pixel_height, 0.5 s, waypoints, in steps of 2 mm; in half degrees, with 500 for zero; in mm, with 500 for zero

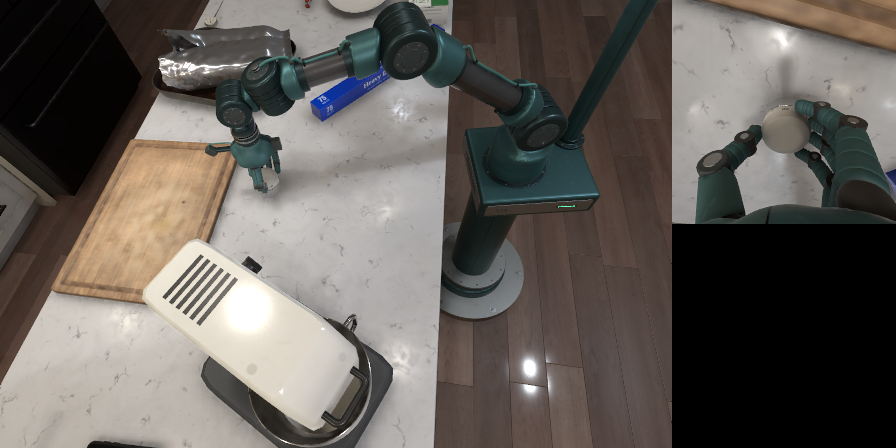R -272 817 644, -1 100 1, -7 -1 100, 53, tips 0 -35 144, 35 20 144, 12 36 147, -12 37 146, -35 21 144. Camera 1790, -9 85 51, 99 10 0

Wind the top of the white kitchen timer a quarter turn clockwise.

R263178482500594500485t500525493i500500500m500483498r500483498l500499500
